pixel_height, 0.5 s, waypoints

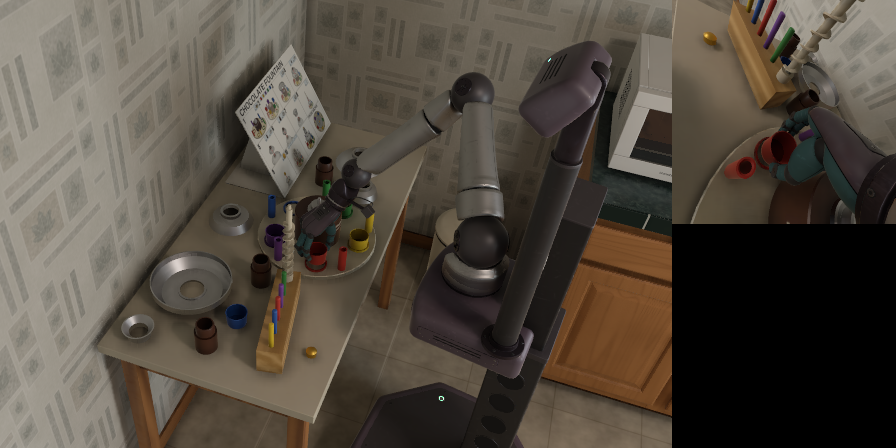R 39 1336 1366, 0 100 0, -84 0 -54, 45, tips 15 16 124, 24 76 125, 6 76 125, -10 43 56, -22 42 51. Base. Camera 1398, 4 67 74, 100 -7 0

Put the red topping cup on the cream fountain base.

R315254048501500501485t500514498i500493499m500493499r500500500l500500500
